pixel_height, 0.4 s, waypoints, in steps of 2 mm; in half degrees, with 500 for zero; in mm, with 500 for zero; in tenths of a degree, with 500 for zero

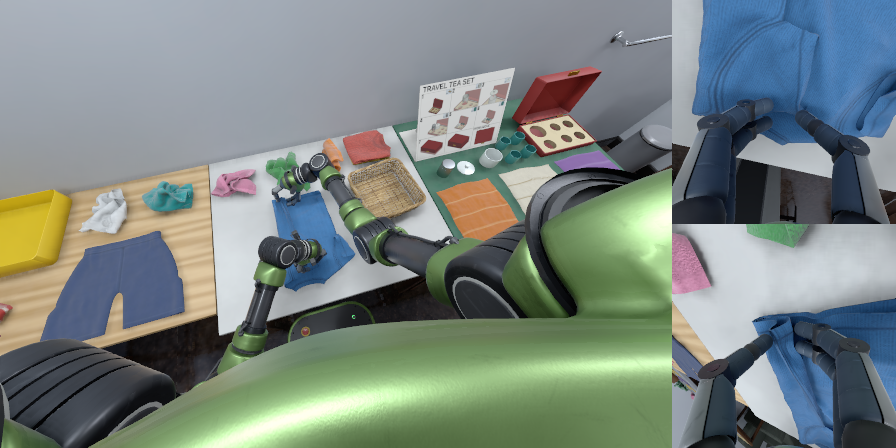R -211 793 491, -46 88 -13, 88 47 7, 24, tips 0 -21 145, 12 20 147, -12 20 146. L -85 777 225, 0 100 0, 87 0 50, 24, tips 0 21 146, 12 -20 147, -12 -20 147. Base. Camera 1602, 0 90 44, 100 0 0

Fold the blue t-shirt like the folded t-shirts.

R283199407503500488499t500500500i500500500m500499500 L310261419500500500499t500500500i500500500m500500500 B500500500
